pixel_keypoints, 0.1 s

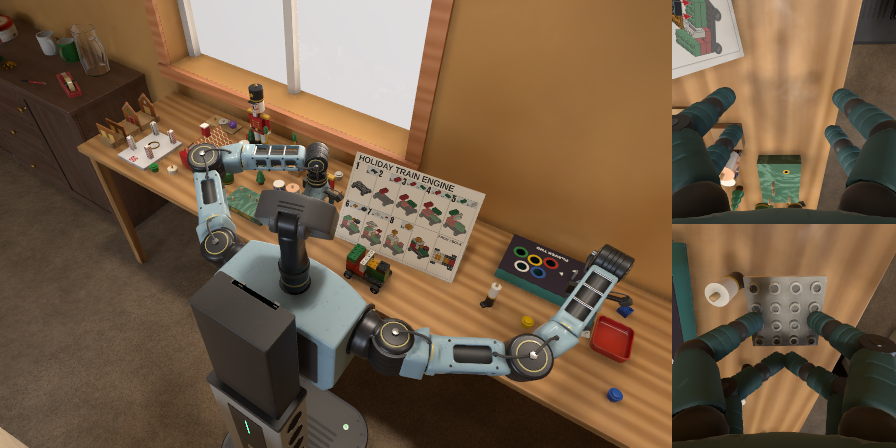R 610 241 1174, -4 70 72, -34 67 -66, 34, tips 19 -24 131, 19 26 131, -19 6 126, -19 -6 126. L -59 -32 1421, -3 68 73, -56 60 -58, 78, tips 18 47 131, 19 -47 131, -19 -47 131, -19 46 131. Base. Camera 1163, 3 -69 -73

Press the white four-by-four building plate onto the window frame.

R753596500733628496733646504t500518494i500470488m500494497r500506497 L480441500472496502488471498t500500500i500500500m500500500r500500500 B500515496
